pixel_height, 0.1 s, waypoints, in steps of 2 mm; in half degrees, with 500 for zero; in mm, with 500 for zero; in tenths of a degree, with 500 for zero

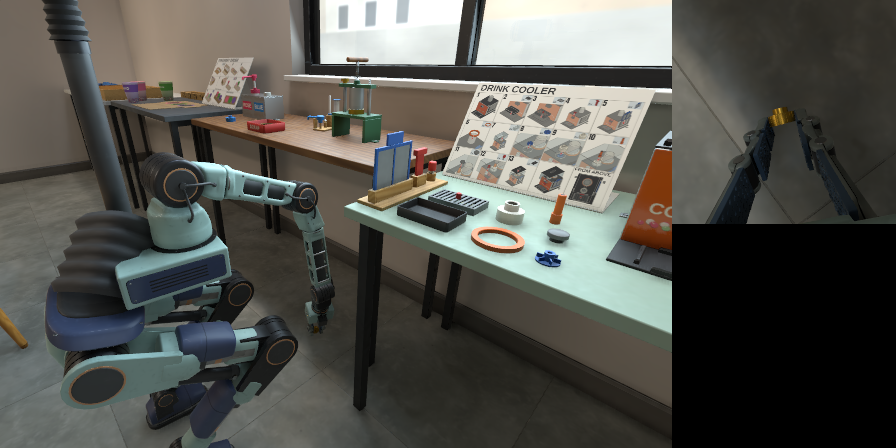R -75 962 1069, -11 92 37, 94 -2 34, 27. Base. Camera 1036, 0 42 91, 100 0 0

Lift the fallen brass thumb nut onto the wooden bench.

R313327046499499502473 B500500500
